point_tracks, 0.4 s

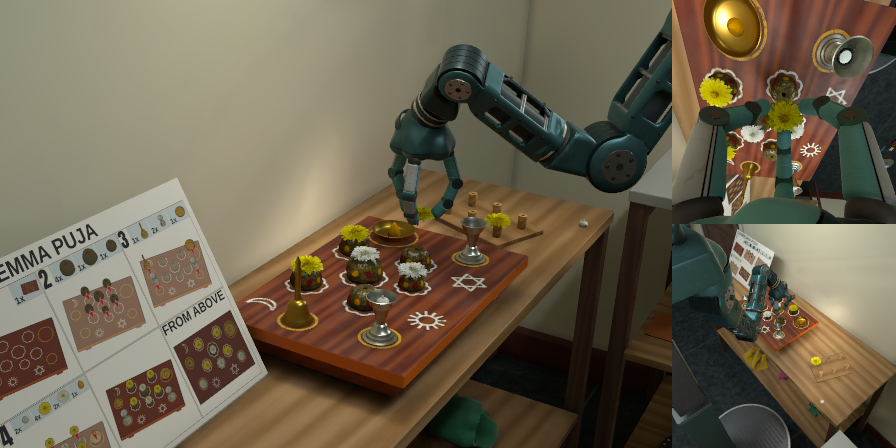R 129 -23 1576, -2 92 40, 63 33 -71, 37, tips 0 -26 152, 24 14 152, -23 13 152. Base. Camera 763, 3 -92 -40
0: (422.4, 134.5, 1.528)
1: (405.5, 202.4, 1.596)
2: (430.7, 214.0, 1.555)
3: (0.000, -0.026, 0.152)
4: (0.024, 0.014, 0.152)
5: (-0.023, 0.013, 0.152)
base: (0.000, 0.000, 0.000)

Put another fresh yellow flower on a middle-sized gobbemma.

0: (421.8, 142.5, 1.532)
1: (408.1, 211.4, 1.595)
2: (426.6, 220.0, 1.565)
3: (0.000, -0.023, 0.151)
4: (0.020, 0.011, 0.150)
5: (-0.019, 0.011, 0.150)
